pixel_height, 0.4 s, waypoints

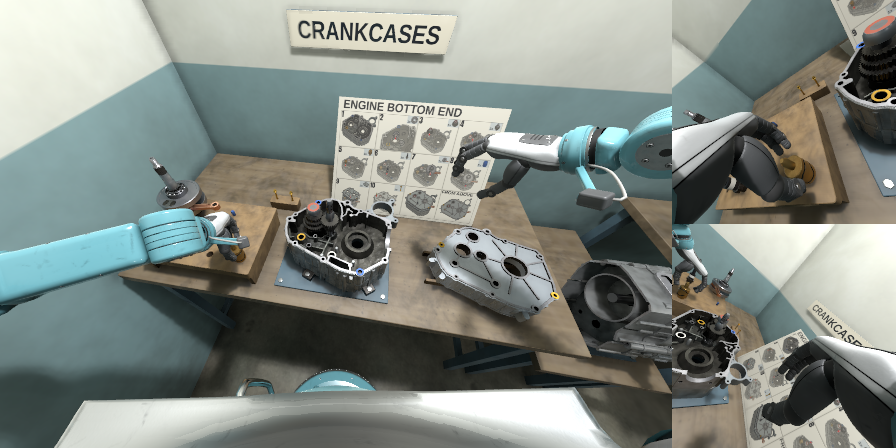R 268 300 339, -19 96 22, -62 -29 73, 48, tips 15 15 125, 21 78 125, 4 78 126. L -253 467 292, 0 100 0, 27 0 -96, 48, tips 15 -16 124, 24 -78 125, 6 -79 125. Base. Camera 604, 0 79 61, 100 0 0

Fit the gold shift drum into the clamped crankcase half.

R470180303500500500499t500500500i500500501m500500500 L233247127500500500501t500500500i500500500m500500500 B500500500
